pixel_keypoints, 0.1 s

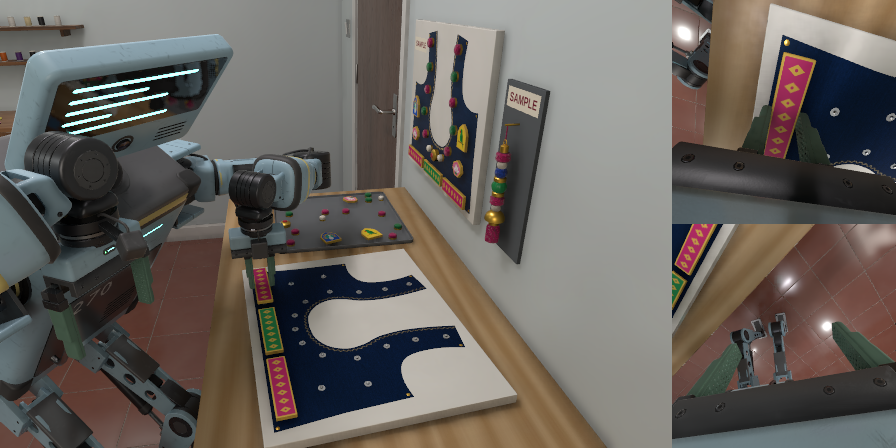R -288 123 615, 1 90 43, -36 41 -84, 110. L -158 120 1012, 1 90 44, 97 -12 21, 31. Base. Camera 590, -1 -90 -43

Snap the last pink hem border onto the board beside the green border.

L420513504430587501420589507 B500500500
